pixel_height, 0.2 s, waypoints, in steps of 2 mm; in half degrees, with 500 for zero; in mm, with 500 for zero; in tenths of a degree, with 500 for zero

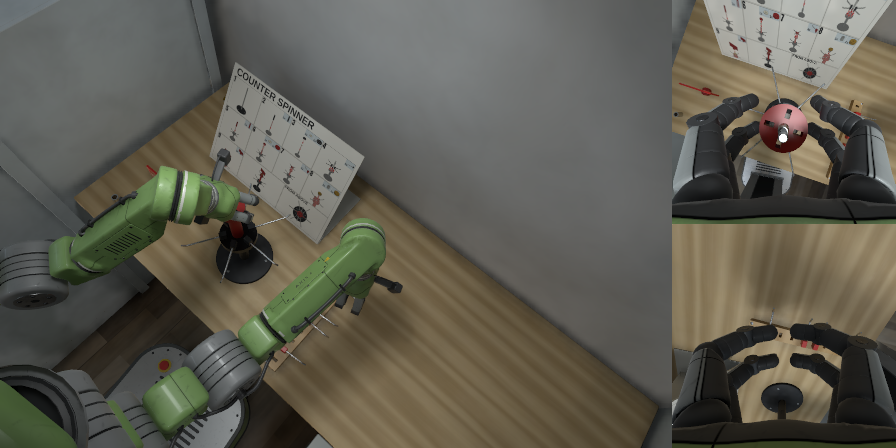R 125 955 284, 8 100 -4, -40 0 -92, 11, tips 18 -14 131, 18 14 131, -18 14 130, -18 -14 130. L -146 814 432, 18 87 45, 92 1 -39, 57, tips 18 37 147, 18 -36 146, -18 -35 147, -18 35 147. Base. Camera 1938, 7 90 43, 100 -8 0

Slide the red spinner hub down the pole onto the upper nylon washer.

R353292459501520501499i500500499m500500500r500500500 L232198562500500499517t500508500i500491500m500509498r500491498 B500500500
